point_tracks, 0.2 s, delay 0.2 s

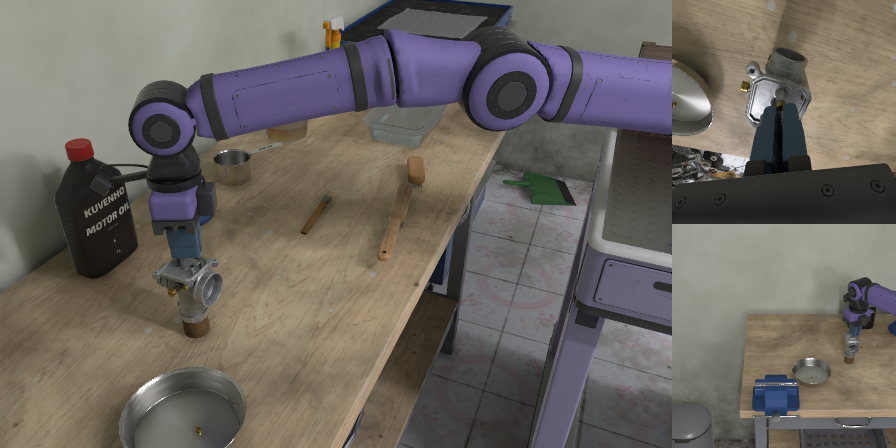R -207 31 818, 0 84 54, -5 -54 84, 4. Camera 622, -1 -84 -55
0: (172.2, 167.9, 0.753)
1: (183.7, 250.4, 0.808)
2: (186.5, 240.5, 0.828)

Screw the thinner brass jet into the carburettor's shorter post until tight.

0: (171.9, 169.7, 0.751)
1: (182.5, 251.5, 0.807)
2: (187.3, 243.0, 0.824)
